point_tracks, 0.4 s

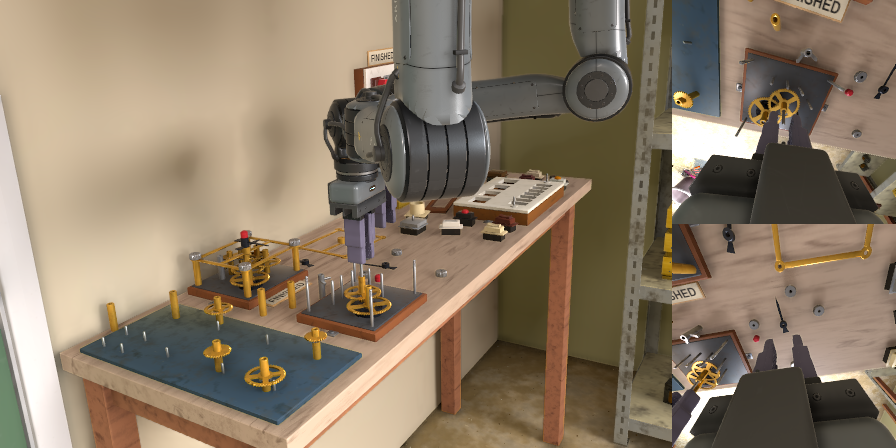R 88 -10 1248, 6 95 29, 56 -27 78, 26. L 39 45 1061, 5 95 30, 51 -29 81, 18. Base. Camera 455, -6 -95 -30
0: (379.9, 154.1, 1.213)
1: (376.1, 220.8, 1.230)
2: (388.4, 214.2, 1.266)
10: (356.5, 178.0, 1.024)
11: (365.6, 247.7, 1.076)
12: (354.1, 255.5, 1.045)
base: (0.000, 0.000, 0.000)

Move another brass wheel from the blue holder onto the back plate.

10: (344.1, 168.1, 0.988)
11: (355.0, 240.3, 1.042)
12: (340.9, 249.3, 1.006)
